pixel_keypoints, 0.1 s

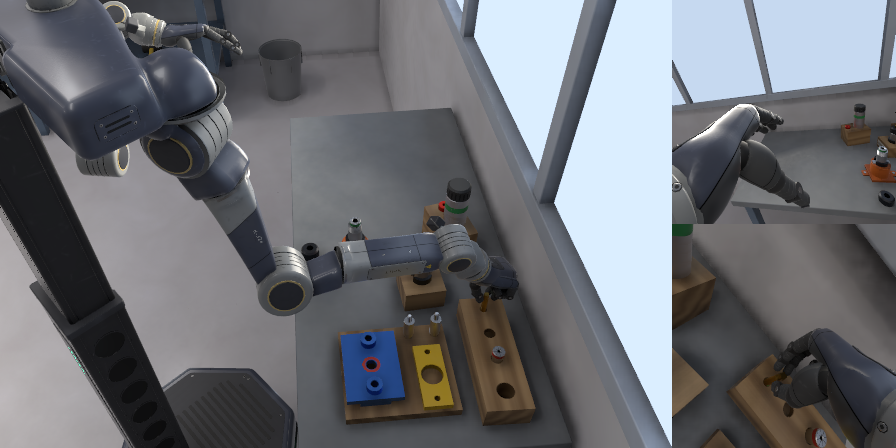R 309 145 1229, 3 71 71, 91 -31 27, 13, tips 15 33 124, 24 60 126, 6 62 125, -10 40 66, -21 39 60. L -271 -362 1369, 60 74 31, -78 62 2, 96, tips 15 12 123, 21 -106 124, 4 -106 125, -13 -107 122, -28 -104 102. Base. Camera 1085, -3 -71 -71

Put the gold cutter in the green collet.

R656547501642608502653602500t500505500i500495500m500495500r500500500l500500500 L346197500362287500401240500 B500500500
